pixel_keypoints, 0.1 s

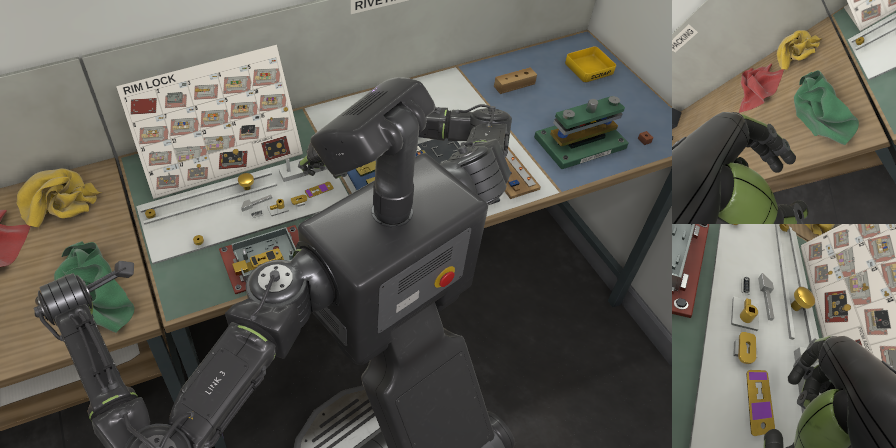R -32 -123 1805, 4 65 76, -99 -6 10, 30, tips 16 14 110, 16 76 108, 6 44 74, -10 40 66, -22 39 60. L -457 170 1271, 3 64 77, 60 60 -53, 36, tips 15 -21 125, 24 -72 126, 6 -72 126, -10 -40 66, -22 -39 60. Base. Camera 2169, -2 -65 -76

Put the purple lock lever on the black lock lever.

R482378499492432498477426501t499502499i500497499m500500499r500501498l501500499 L229580500257654499243620501i500500500m500500500r500500500l500500500 B500500500
